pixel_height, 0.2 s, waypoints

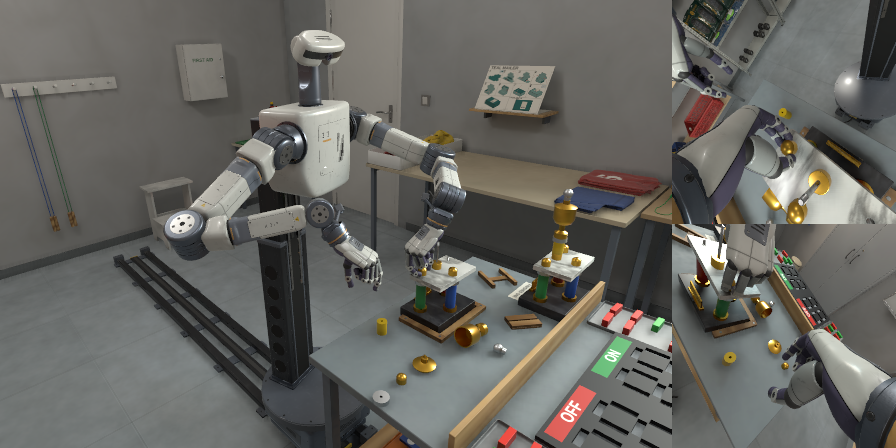R 52 573 966, 0 100 0, 96 0 -29, 32, tips 15 14 125, 15 79 126, 7 44 74, -10 40 66, -21 39 59. L 229 604 1096, 20 98 7, 92 -21 32, 19, tips 15 -29 124, 24 -63 125, 5 -62 126, -10 -41 59, -22 -41 53. Base. Camera 775, -1 38 92, 100 3 0

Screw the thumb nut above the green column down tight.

R362283202t500500500i500501500m500500499r500500499l500500500 L421268171500555500485t502486495i499509497m500508497r500500499l500500499 B500500500
